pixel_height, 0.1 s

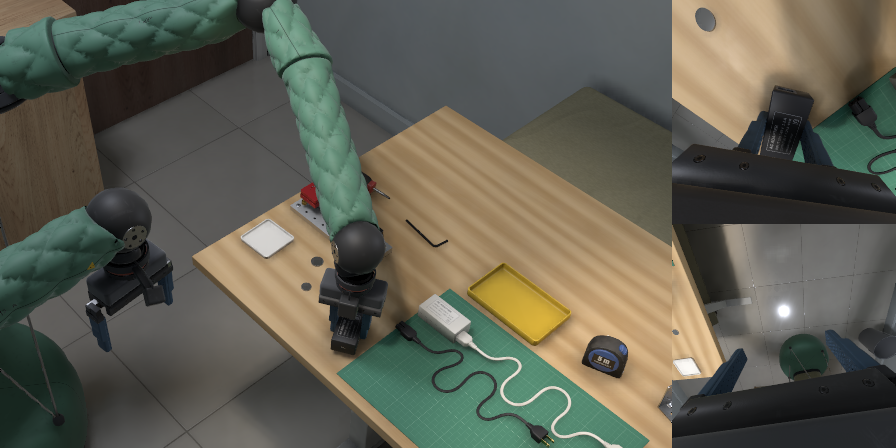R -260 1073 869, 0 100 0, -64 0 -77, 110. L 73 1282 1030, -2 100 -1, 97 2 -26, 44. Camera 1310, 3 70 71, 100 -4 0

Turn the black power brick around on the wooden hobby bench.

R135318237500500500500 L347325029500535499490
